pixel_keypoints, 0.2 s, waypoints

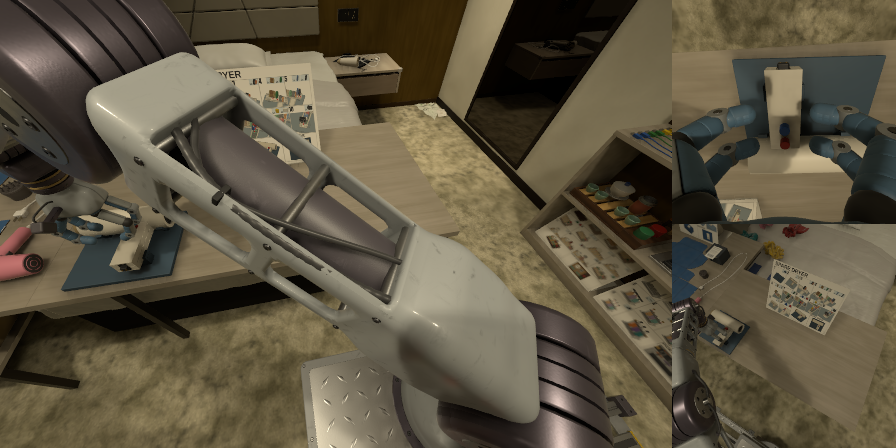R -491 22 552, -1 62 78, -98 13 -12, 48, tips 19 -33 132, 18 31 132, -18 33 132, -18 -33 132. Base. Camera 559, 0 -63 -78

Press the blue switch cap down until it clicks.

R217448431286507444248515442t500500500i500502500m500503500r500499500
